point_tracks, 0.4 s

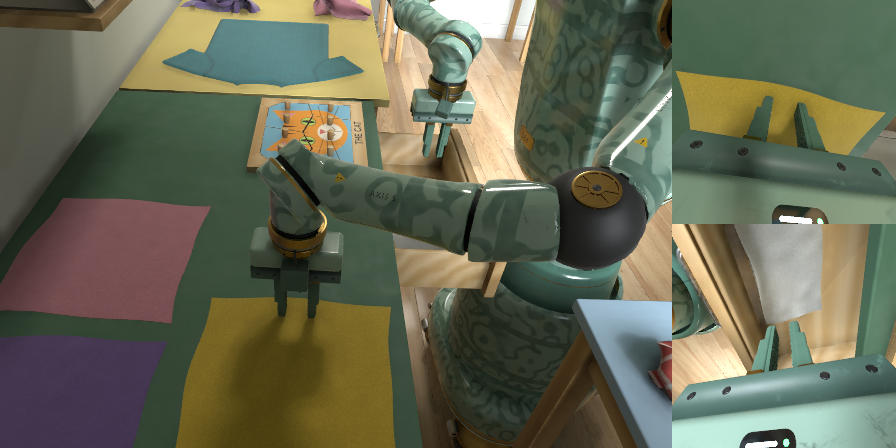R 195 -150 1015, -6 76 65, -100 -3 -5, 16. L -53 113 687, -5 77 64, 100 6 1, 29. Base. Camera 1307, 5 -76 -65
0: (443.8, 93.7, 0.937)
1: (440.6, 149.1, 1.016)
2: (423.0, 148.3, 1.014)
10: (296.6, 239.9, 0.611)
11: (314.1, 306.6, 0.688)
12: (278.3, 304.3, 0.687)
base: (0.000, 0.000, 0.000)

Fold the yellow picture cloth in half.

0: (443.6, 93.7, 0.937)
1: (440.5, 149.1, 1.016)
2: (422.9, 148.3, 1.014)
10: (299.2, 222.7, 0.638)
11: (315.9, 288.3, 0.715)
12: (281.4, 286.1, 0.715)
